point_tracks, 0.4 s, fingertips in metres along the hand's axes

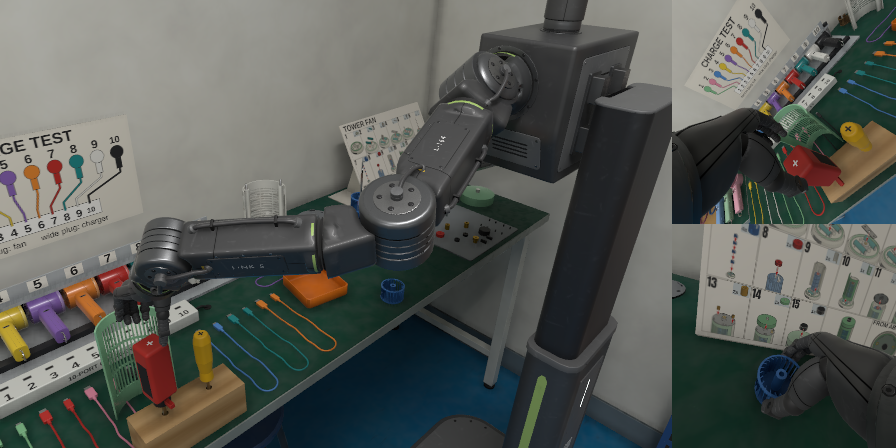R 259 -71 1725, -38 89 27, -45 -43 78, 54, tips 12 6 104, 20 71 105, 5 72 106, -9 34 56, -18 32 50. L -282 158 803, -8 91 42, 67 36 -65, 61, tips 13 -3 104, 18 -76 105, 4 -76 106, -10 -76 102, -23 -75 92. Base. Camera 1582, 2 -88 -48
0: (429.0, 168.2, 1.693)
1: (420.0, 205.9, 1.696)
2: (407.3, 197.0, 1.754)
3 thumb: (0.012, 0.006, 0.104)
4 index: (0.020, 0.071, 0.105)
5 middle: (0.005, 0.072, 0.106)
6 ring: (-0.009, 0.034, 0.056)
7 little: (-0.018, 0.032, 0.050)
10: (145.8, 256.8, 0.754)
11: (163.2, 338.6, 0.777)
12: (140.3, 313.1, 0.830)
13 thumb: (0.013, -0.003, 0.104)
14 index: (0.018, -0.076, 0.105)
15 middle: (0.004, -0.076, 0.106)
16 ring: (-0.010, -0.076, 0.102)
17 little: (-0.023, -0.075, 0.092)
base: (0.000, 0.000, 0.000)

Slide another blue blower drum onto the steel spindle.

0: (429.1, 168.1, 1.692)
1: (418.5, 204.8, 1.703)
2: (408.8, 198.0, 1.747)
3 thumb: (0.013, 0.023, 0.103)
4 index: (0.020, 0.062, 0.105)
5 middle: (0.005, 0.063, 0.104)
6 ring: (-0.008, 0.034, 0.051)
7 little: (-0.017, 0.032, 0.047)
13 thumb: (0.013, -0.002, 0.105)
14 index: (0.018, -0.076, 0.106)
15 middle: (0.004, -0.077, 0.106)
16 ring: (-0.010, -0.077, 0.102)
17 little: (-0.023, -0.077, 0.091)
